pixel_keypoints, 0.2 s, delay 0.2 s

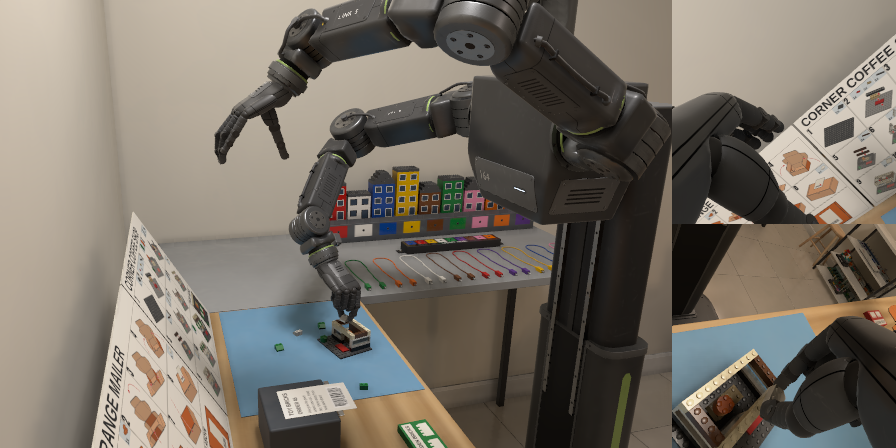R 20 190 1233, -2 96 29, 73 21 -65, 4, tips 13 29 104, 13 53 105, 6 38 52, -9 35 47, -18 35 43. L -131 -110 927, -1 96 29, 96 -7 27, 81, tips 13 10 103, 18 -89 104, 3 -90 105, -11 -90 102, -24 -88 86. Base. Camera 1412, 1 -96 -29

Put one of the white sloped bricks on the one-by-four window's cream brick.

R503557516499633515503638516t501509497i501491497m500500500r500500500l500500500 B500500500
